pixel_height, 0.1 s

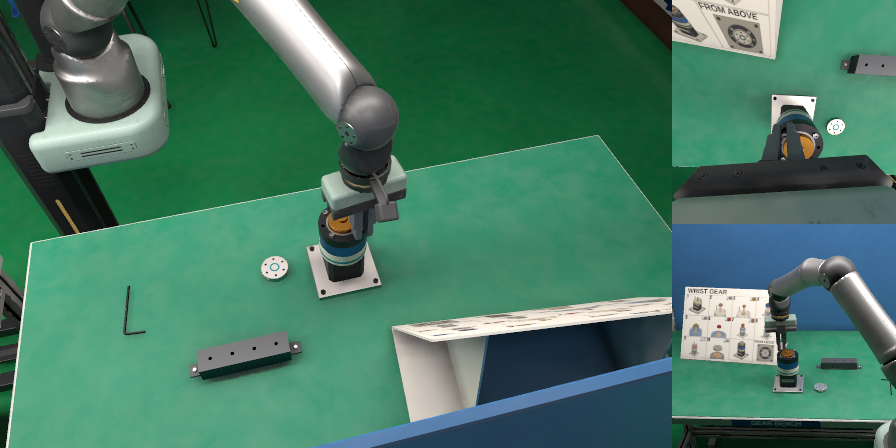R 30 680 514, 0 100 0, -93 0 -37, 7. Camera 827, -1 79 61, 100 2 0

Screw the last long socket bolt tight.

R361228146500496500515
